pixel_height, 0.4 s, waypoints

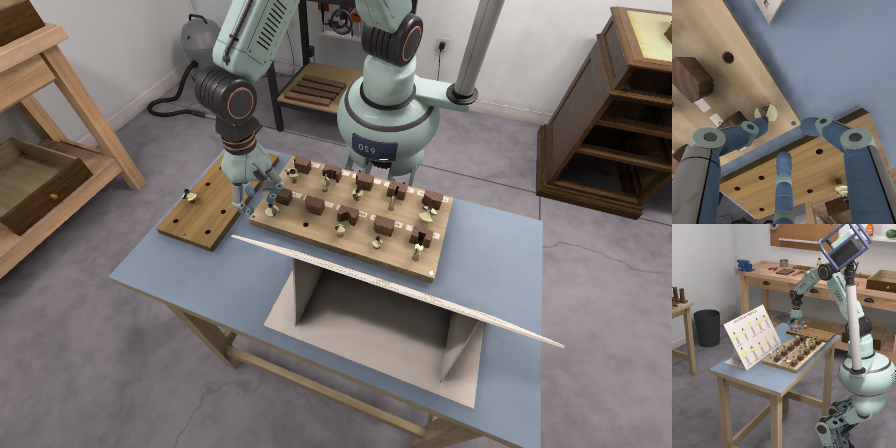R -180 543 489, 0 100 0, -99 0 -12, 40, tips 0 -28 147, 25 14 147, -24 14 146. Base. Camera 612, -1 79 61, 100 1 0

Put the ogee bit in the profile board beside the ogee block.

R195184066500510500501t500500500i500500500m499500501 B500500500
